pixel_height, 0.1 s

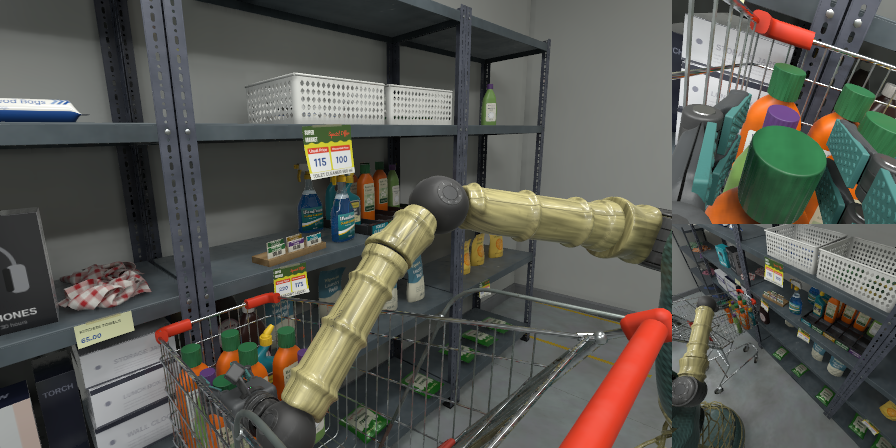R -238 442 653, -65 14 75, 75 0 66, 57. Base. Camera 709, -1 21 98, 100 4 0

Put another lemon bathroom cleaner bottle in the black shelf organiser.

R220382268500500500460 B500500500
